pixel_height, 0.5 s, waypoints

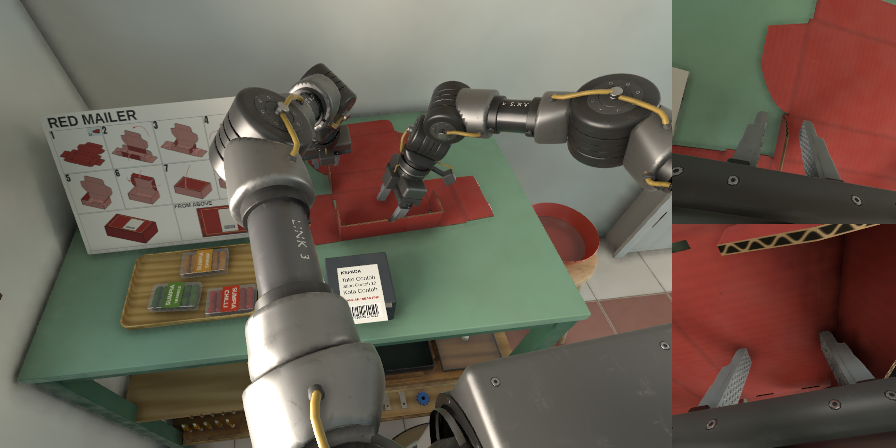R 88 688 585, -35 94 -6, 18 0 -98, 76. L -52 642 702, -3 92 39, 99 -4 15, 36. Base. Camera 706, -3 78 62, 100 4 0

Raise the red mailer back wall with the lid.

R386212004500500499500 L325166043500500500490 B500500500
